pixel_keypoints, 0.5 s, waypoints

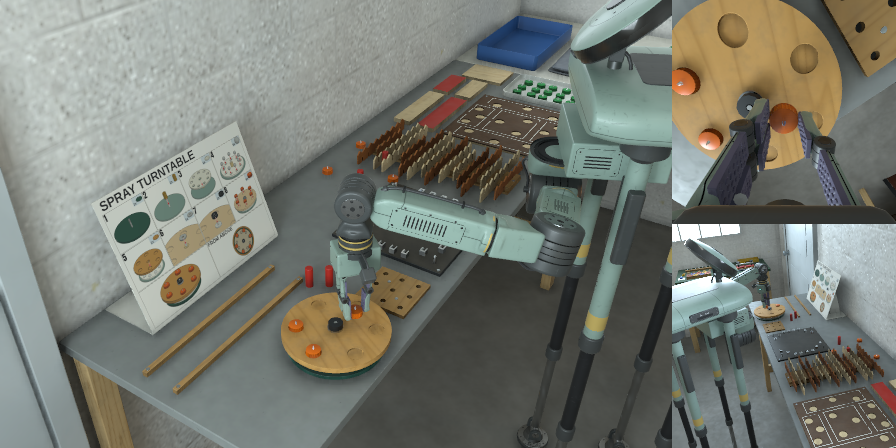R 38 156 1359, 1 82 57, 96 -18 23, 28. Base. Camera 992, -1 -83 -56

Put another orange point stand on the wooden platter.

R519596460513672463524668459
